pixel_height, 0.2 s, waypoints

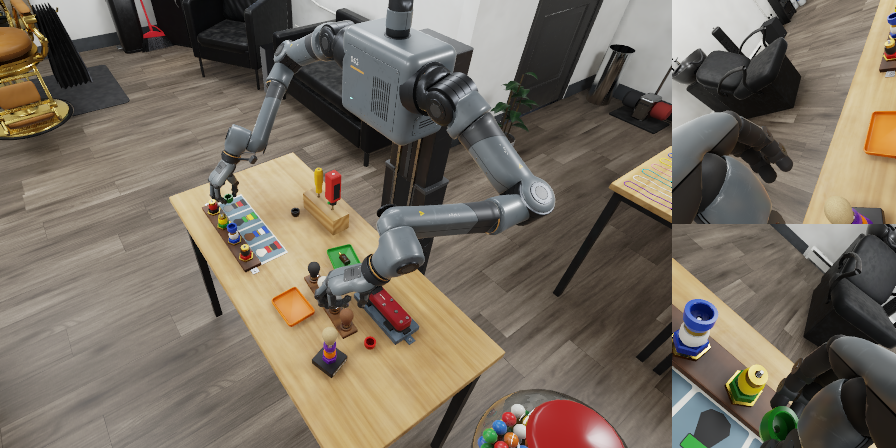R -369 964 1137, 9 99 6, -77 11 -63, 25, tips 17 24 123, 25 66 124, 6 66 124, -14 42 57. L 30 776 559, 0 100 0, 100 0 -9, 58, tips 17 -10 124, 27 -84 125, 6 -85 125, -13 -40 66. Base. Camera 1064, 1 69 72, 100 -1 0

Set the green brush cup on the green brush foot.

R218205107500479500485t501514497i500494498m500492497r500499501 L344300288500499500501t500500500i500500500m500499500r500500499 B500500500
